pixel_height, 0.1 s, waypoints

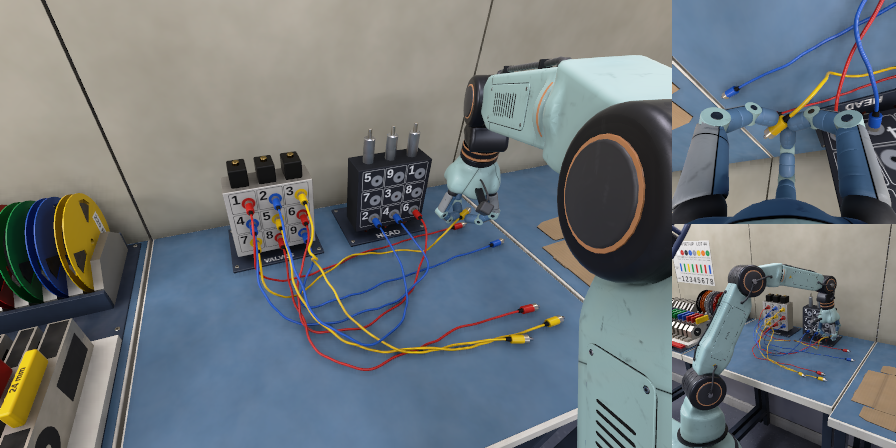R 252 406 540, 7 98 16, -83 -3 56, 9, tips 0 -15 133, 8 8 131, -6 9 131. Base. Head -18 38. Camera 488, 0 62 79, 100 0 0

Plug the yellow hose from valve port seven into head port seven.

R443213104510463495491t500509495i494494495m504492495 B500500500 E502502
